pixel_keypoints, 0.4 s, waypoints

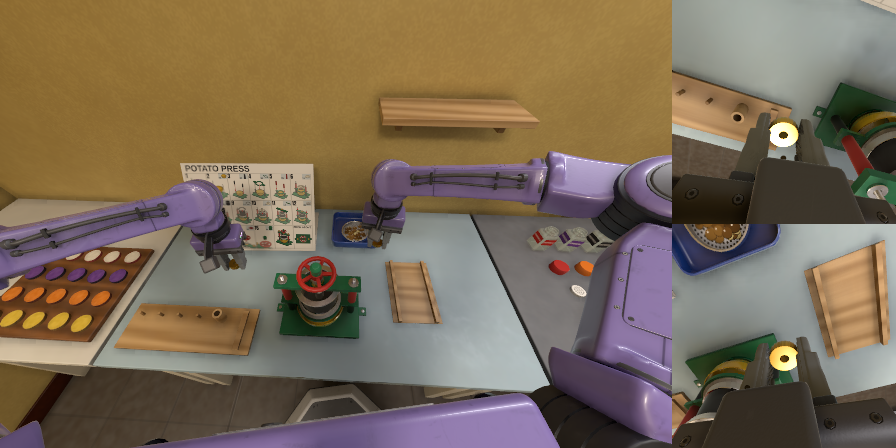R 112 48 607, 0 66 75, 98 14 -12, 27. L -255 98 564, 0 66 75, 100 -7 6, 29. Base. Head -6 49. Camera 670, 0 -66 -75

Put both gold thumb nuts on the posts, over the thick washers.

R539480293525530333540540319 L398493344424543378407553362 B500500500 E500500
